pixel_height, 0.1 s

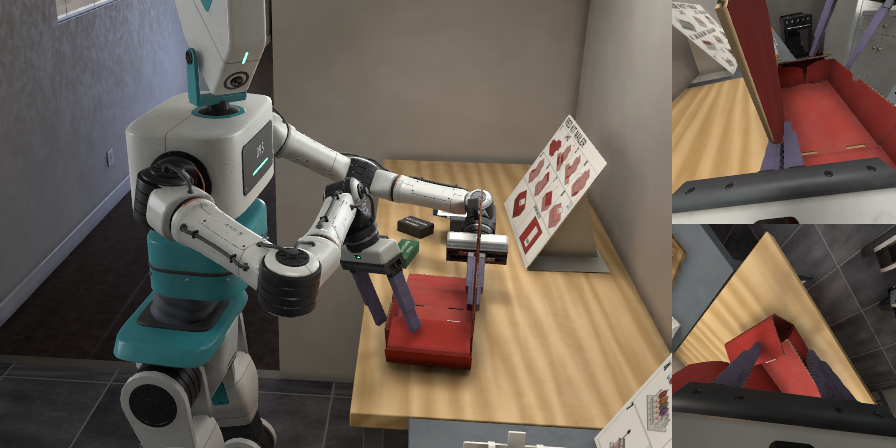R 118 752 1352, 38 92 -4, -60 28 75, 85. L 287 794 1503, -15 49 -86, -98 1 18, 3. Base. Camera 830, 0 38 92, 100 -1 0

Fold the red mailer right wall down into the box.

R388331073524526495499 L471304031500501500497 B500500500
